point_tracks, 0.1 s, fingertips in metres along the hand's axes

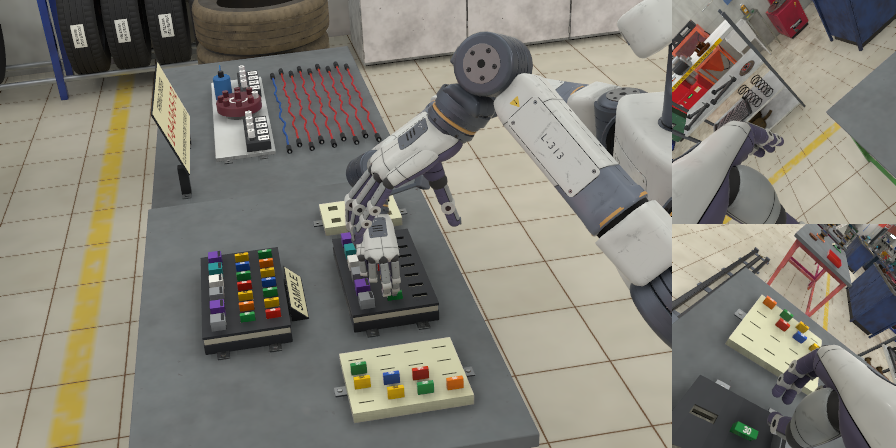R 101 117 1777, 8 88 48, 7 47 -88, 15, tips 15 32 124, 23 62 125, 7 62 125, -10 40 62, -22 39 56. L 84 -3 1129, 8 87 49, 100 -8 -2, 96, tips 15 12 123, 21 -106 124, 4 -106 125, -13 -107 122, -28 -104 102. Base. Camera 1922, -8 -87 -49
0: (384.3, 229.5, 1.719)
1: (386.6, 279.5, 1.792)
2: (388.8, 289.1, 1.761)
3 thumb: (0.015, 0.032, 0.124)
4 index: (0.023, 0.062, 0.125)
5 middle: (0.007, 0.062, 0.125)
6 ring: (-0.010, 0.040, 0.062)
7 little: (-0.022, 0.039, 0.056)
10: (399.6, 129.7, 1.071)
11: (452.1, 216.4, 1.128)
12: (356.8, 224.5, 1.130)
13 thumb: (0.015, 0.012, 0.123)
14 index: (0.021, -0.106, 0.124)
15 middle: (0.004, -0.106, 0.125)
16 ring: (-0.013, -0.107, 0.122)
17 little: (-0.028, -0.104, 0.102)
base: (0.000, 0.000, 0.000)

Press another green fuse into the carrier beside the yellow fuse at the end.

0: (372.2, 247.5, 1.667)
1: (375.2, 298.0, 1.740)
2: (377.6, 308.4, 1.709)
4 index: (0.024, 0.062, 0.126)
6 ring: (-0.010, 0.040, 0.064)
7 little: (-0.022, 0.039, 0.057)
10: (398.9, 130.5, 1.070)
11: (451.6, 217.1, 1.128)
12: (356.2, 225.3, 1.130)
